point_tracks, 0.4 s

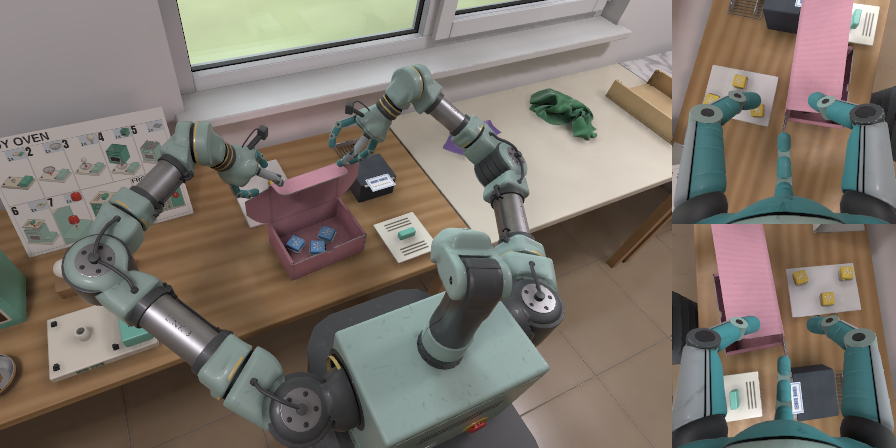R 18 -175 1100, -65 60 48, 8 -57 82, 60, tips 0 -39 147, 32 19 147, -32 19 146. L -166 -105 1025, 41 19 89, 87 23 -44, 61, tips 0 39 146, 33 -19 146, -33 -19 146. Base. Camera 975, 6 -63 -77
0: (375.1, 119.7, 1.043)
1: (341.0, 160.6, 1.067)
2: (343.1, 146.7, 1.132)
3: (0.000, -0.039, 0.147)
4: (0.032, 0.019, 0.147)
5: (-0.032, 0.019, 0.146)
10: (232.8, 162.0, 0.918)
11: (278.3, 181.3, 1.007)
12: (250.6, 175.1, 1.043)
13: (0.000, 0.039, 0.146)
14: (0.033, -0.019, 0.146)
15: (-0.033, -0.019, 0.146)
base: (0.000, 0.000, 0.000)

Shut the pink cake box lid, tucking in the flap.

0: (369.3, 118.2, 1.045)
1: (341.5, 163.7, 1.072)
2: (334.0, 143.8, 1.128)
3: (0.000, -0.039, 0.146)
4: (0.035, 0.020, 0.147)
5: (-0.035, 0.020, 0.147)
10: (236.4, 158.2, 0.930)
11: (279.7, 184.6, 1.014)
12: (257.4, 167.8, 1.055)
13: (0.000, 0.040, 0.146)
14: (0.035, -0.020, 0.146)
15: (-0.035, -0.020, 0.146)
